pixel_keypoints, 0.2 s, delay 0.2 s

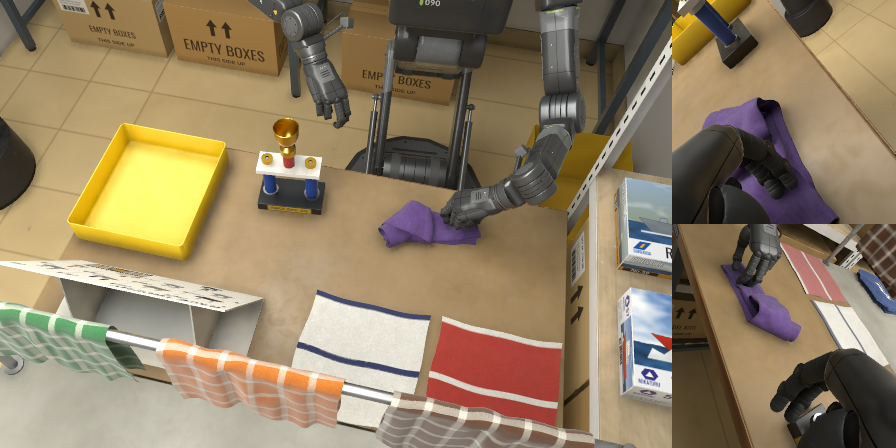R -4 -254 1398, 2 59 81, 49 70 -52, 31, tips 15 24 124, 24 70 125, 6 70 125, -10 40 66, -22 39 60. L 292 -8 1380, -3 54 84, 98 17 -7, 29, tips 15 -25 124, 24 -69 125, 6 -69 126, -10 -40 66, -21 -39 60. Base. Camera 1173, 1 -54 -84

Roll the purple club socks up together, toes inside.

R496276500491326501504348499t500500500i500500500m500501500r500499500l500500501 L636449501633496502616492501t500496501i500504500m500506500r500500500l500500500 B500500500
